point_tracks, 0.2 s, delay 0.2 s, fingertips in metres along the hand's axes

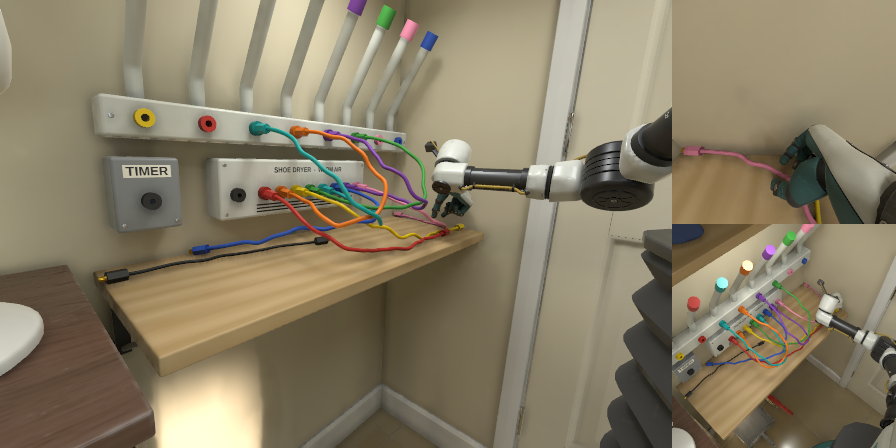R 311 -30 960, -31 73 61, 88 -3 48, 11, tips 15 28 125, 15 65 125, 6 44 75, -10 41 66, -21 39 60. Base. Camera 979, 3 -98 -20
0: (461.2, 180.2, 0.887)
1: (435.3, 212.9, 0.953)
2: (442.9, 212.7, 0.968)
3 thumb: (0.015, 0.028, 0.125)
4 index: (0.015, 0.065, 0.125)
5 middle: (0.006, 0.044, 0.075)
6 ring: (-0.010, 0.041, 0.066)
7 little: (-0.021, 0.039, 0.060)
base: (0.000, 0.000, 0.000)

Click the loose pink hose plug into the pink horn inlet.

0: (461.9, 190.2, 0.893)
1: (436.2, 221.9, 0.959)
2: (443.9, 221.7, 0.974)
